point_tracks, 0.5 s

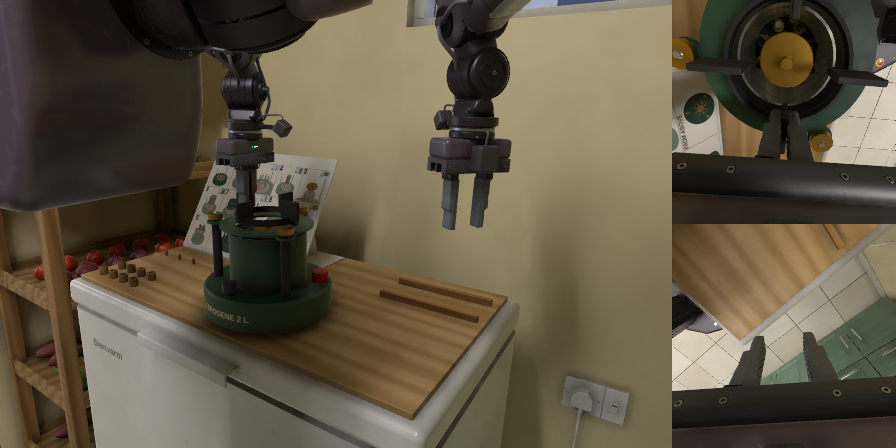R 191 -6 685, -3 97 25, 94 -6 35, 39. L -174 -46 893, -3 97 26, -56 20 -80, 6. Base. Camera 407, 2 -97 -25
0: (470.2, 137.8, 0.655)
1: (445.5, 220.0, 0.675)
2: (478.3, 217.6, 0.695)
10: (244.6, 137.6, 0.862)
11: (241.3, 200.7, 0.883)
12: (250.7, 198.7, 0.903)
base: (0.000, 0.000, 0.000)

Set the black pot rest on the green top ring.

0: (470.2, 137.7, 0.655)
1: (445.5, 219.9, 0.674)
2: (478.3, 217.5, 0.695)
10: (244.6, 141.0, 0.865)
11: (242.6, 203.7, 0.887)
12: (250.1, 202.1, 0.903)
